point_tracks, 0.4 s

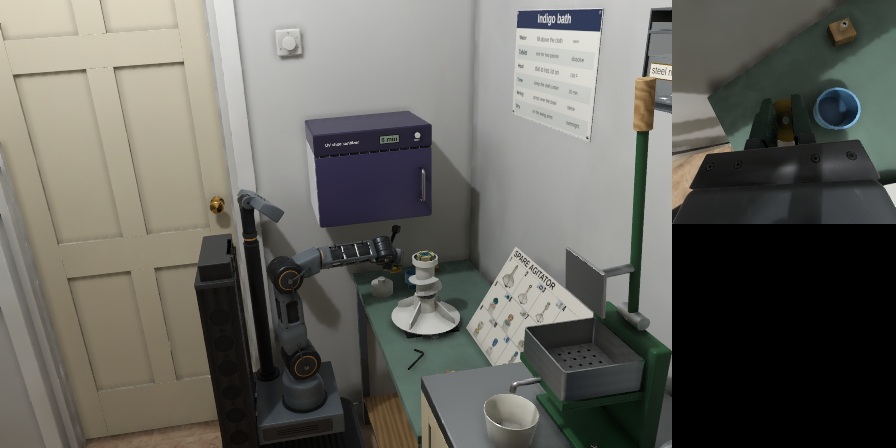R 208 137 2009, 29 29 91, 95 4 -31, 20. Base. Camera 963, -6 -93 -36
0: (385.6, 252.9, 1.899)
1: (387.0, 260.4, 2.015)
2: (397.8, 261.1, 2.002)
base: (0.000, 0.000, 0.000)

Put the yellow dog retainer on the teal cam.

0: (383.9, 254.5, 1.799)
1: (391.1, 262.0, 1.911)
2: (399.8, 263.3, 1.896)
